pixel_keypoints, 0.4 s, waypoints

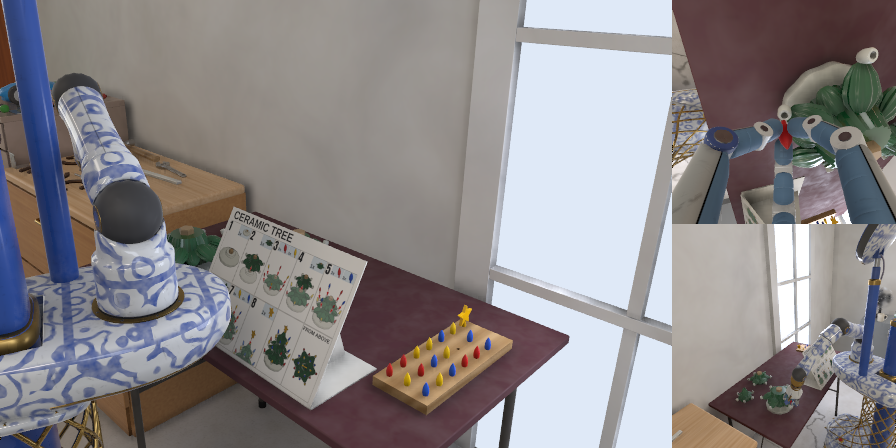R -530 41 1668, 31 83 46, 89 -43 17, 8, tips 0 -10 146, 11 6 146, -12 7 146. Base. Camera 1514, 1 -93 -37

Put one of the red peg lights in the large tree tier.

R277471502299528503305523502t500507496i490494494m509495495 B500500500
